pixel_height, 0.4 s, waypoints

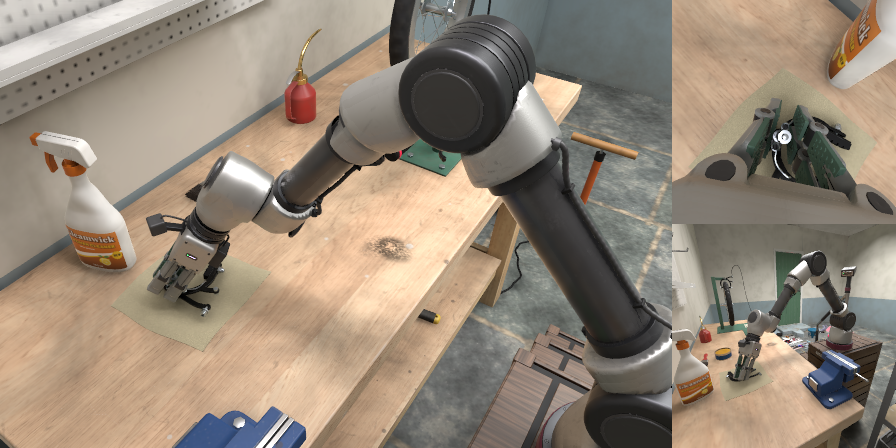R -280 711 648, -56 83 -1, 6 5 100, 19. Camera 755, 0 67 75, 100 0 0

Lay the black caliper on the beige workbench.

R168284036500501500481
